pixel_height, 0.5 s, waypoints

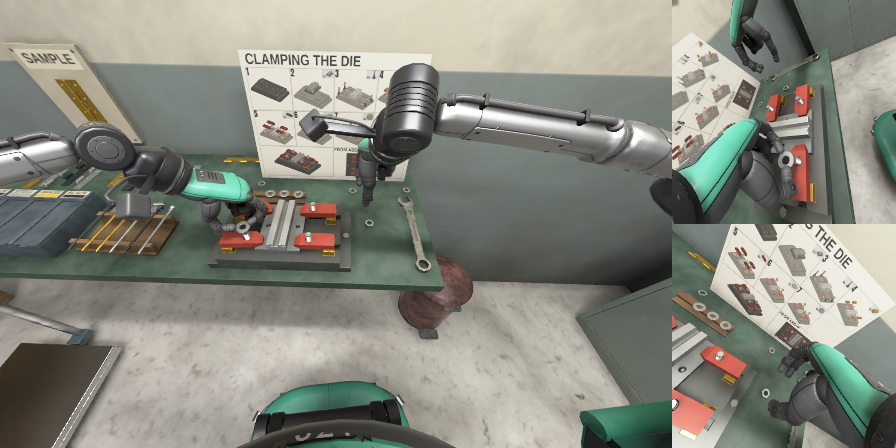R 62 294 338, 0 100 0, 1 0 100, 42, tips 15 18 124, 24 75 125, 7 75 125, -10 40 66, -21 39 59. L -178 344 281, 1 100 -2, -88 0 -47, 11, tips 17 -28 107, 18 -64 108, 6 -45 64, -10 -42 58, -22 -42 52. Base. Camera 427, 1 76 65, 100 -1 0

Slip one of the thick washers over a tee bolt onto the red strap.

R364189133500500500501t500499500i500500500m500500500r500500500l499500500 L245231074495500498489t500498498i501505498m500500500r500500500l501501501 B500500500
